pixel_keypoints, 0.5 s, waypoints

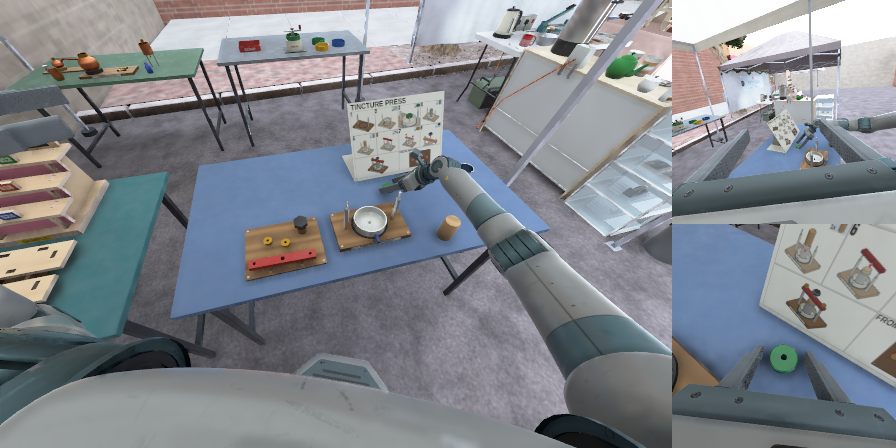R 221 -161 933, -47 5 88, 72 -55 42, 76. L -381 -153 302, 76 -47 45, 65 57 -50, 128. Base. Camera 663, 0 -61 -79

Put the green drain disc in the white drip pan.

R574431500546446507557435494 L108368499220359500218307499
